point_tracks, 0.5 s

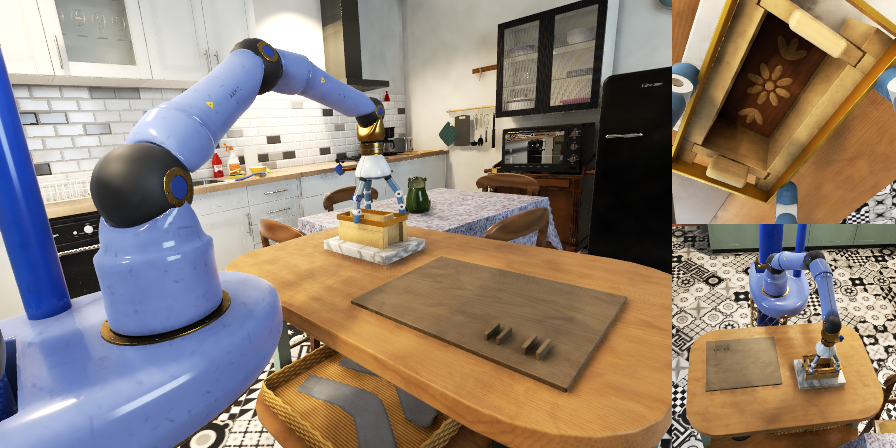R 103 -33 943, 8 97 23, 74 -21 64, 122, tips 0 -68 151, 60 37 149, -58 37 149. Base. Camera 299, -8 -97 -23
0: (371.5, 165.0, 0.915)
1: (355.0, 216.0, 0.898)
2: (391.2, 205.8, 0.988)
3: (0.000, -0.068, 0.151)
4: (0.060, 0.037, 0.149)
5: (-0.058, 0.037, 0.149)
base: (0.000, 0.000, 0.000)

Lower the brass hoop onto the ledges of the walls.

0: (371.8, 170.0, 0.918)
1: (357.4, 220.4, 0.905)
2: (389.7, 210.9, 0.987)
3: (0.000, -0.058, 0.152)
4: (0.060, 0.033, 0.149)
5: (-0.058, 0.031, 0.150)
